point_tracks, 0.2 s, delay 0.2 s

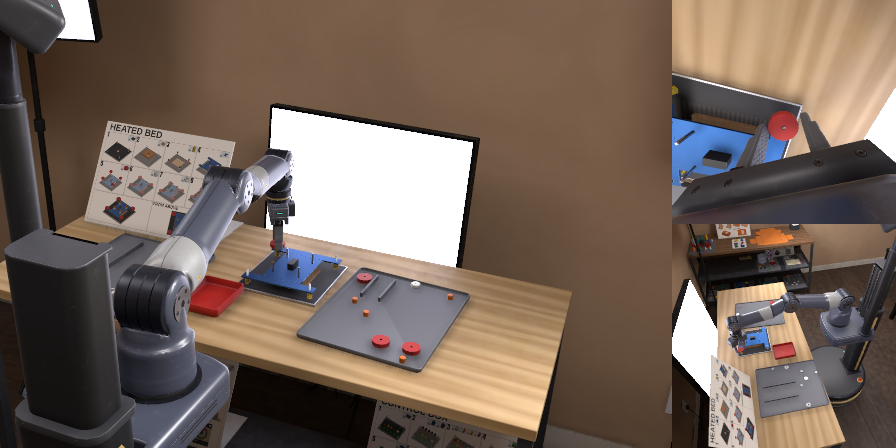R -156 47 2109, -4 91 41, -16 -41 90, 47. Base. Camera 976, 3 -91 -42
0: (276.9, 199.0, 2.060)
1: (277.8, 246.0, 2.079)
2: (275.5, 235.0, 2.139)
base: (0.000, 0.000, 0.000)

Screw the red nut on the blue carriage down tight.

0: (276.7, 199.0, 2.059)
1: (280.8, 241.8, 2.102)
2: (272.5, 239.2, 2.115)
